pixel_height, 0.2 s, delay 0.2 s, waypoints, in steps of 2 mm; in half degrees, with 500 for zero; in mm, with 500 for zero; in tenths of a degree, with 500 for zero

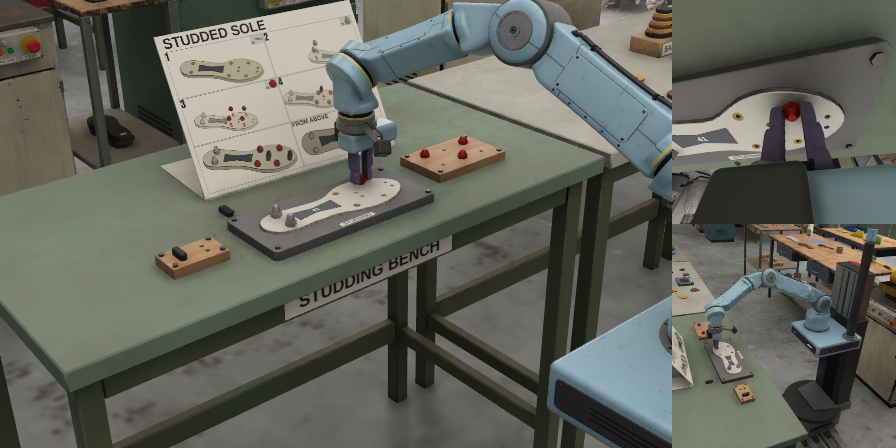R 19 688 1543, 0 100 0, 77 0 63, 15. Base. Camera 1608, -1 45 89, 100 3 0

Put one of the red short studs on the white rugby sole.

R356174459500601500485 B500500500
